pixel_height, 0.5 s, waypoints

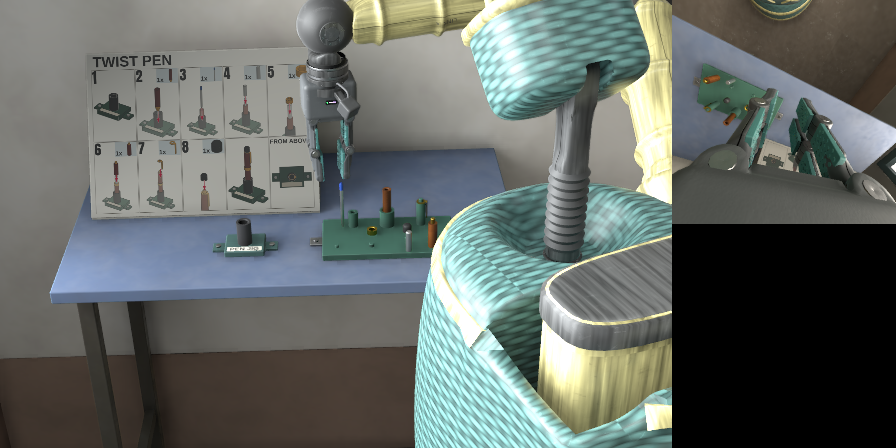R -35 836 1563, 0 100 -1, -99 0 -16, 28. Camera 1049, -2 52 85, 100 3 0

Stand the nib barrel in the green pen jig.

R385171115500518500500
